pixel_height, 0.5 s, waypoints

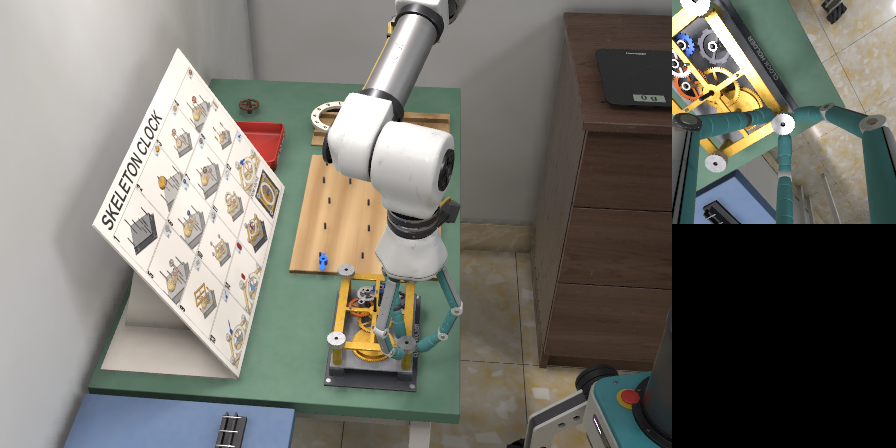R 76 875 793, 0 100 0, 36 0 -93, 24, tips 0 -19 199, 16 9 199, -15 10 199. Base. Camera 946, -1 65 76, 100 2 0

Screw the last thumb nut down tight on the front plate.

R406342071500355500507t500497500i503502500m496502500 B500500500
